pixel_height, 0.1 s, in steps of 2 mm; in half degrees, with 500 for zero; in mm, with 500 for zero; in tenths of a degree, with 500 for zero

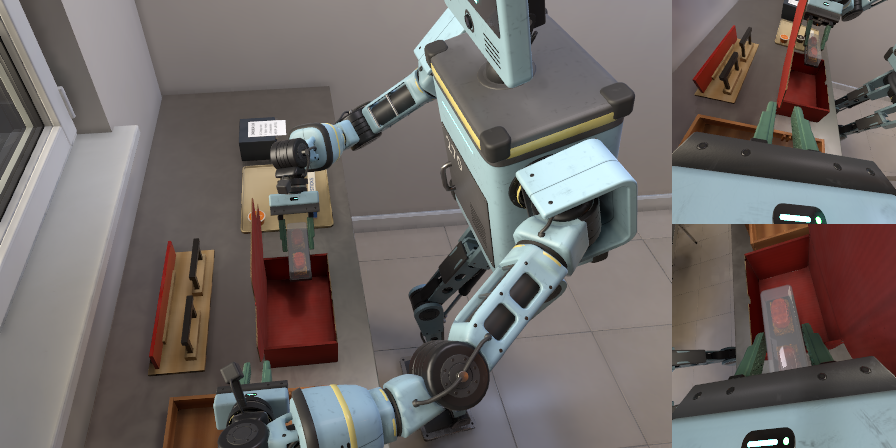R -87 910 783, 8 70 -71, -99 1 -11, 49. L -137 833 433, -8 50 86, 99 -1 10, 22. Base. Camera 1841, 0 73 68, 100 0 0

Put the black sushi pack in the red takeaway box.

R298263466500500500499 L256369504
